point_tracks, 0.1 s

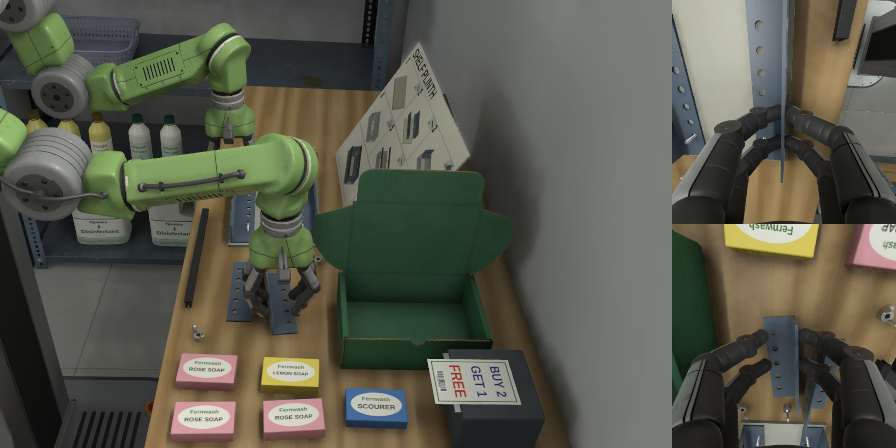R -87 120 1063, -6 79 61, -99 3 -15, 30, tips 18 -23 147, 18 23 147, -18 23 147, -18 -22 147. L -199 -102 1348, -1 81 59, -100 3 -6, 0, tips 18 5 146, 18 -7 147, -18 -7 146, -18 5 146. Base. Camera 791, 6 -79 -61
0: (280.0, 240.7, 0.990)
1: (294.9, 299.4, 1.066)
2: (262.9, 301.0, 1.059)
3: (0.018, -0.023, 0.147)
4: (0.018, 0.023, 0.147)
5: (-0.018, 0.023, 0.147)
6: (-0.018, -0.022, 0.147)
10: (229.0, 117.0, 1.277)
11: (229.1, 171.6, 1.347)
12: (239.3, 171.3, 1.348)
13: (0.018, 0.005, 0.146)
14: (0.018, -0.007, 0.147)
15: (-0.018, -0.007, 0.146)
16: (-0.018, 0.005, 0.146)
base: (0.000, 0.000, 0.000)

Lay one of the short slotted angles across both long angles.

0: (283.7, 243.3, 0.994)
1: (298.1, 301.6, 1.071)
2: (266.6, 303.2, 1.063)
3: (0.018, -0.022, 0.147)
6: (-0.018, -0.023, 0.147)
10: (229.1, 116.8, 1.277)
11: (229.1, 171.7, 1.347)
12: (239.3, 171.4, 1.348)
13: (0.018, -0.021, 0.128)
14: (0.018, 0.033, 0.117)
15: (-0.018, 0.030, 0.119)
16: (-0.018, -0.030, 0.121)
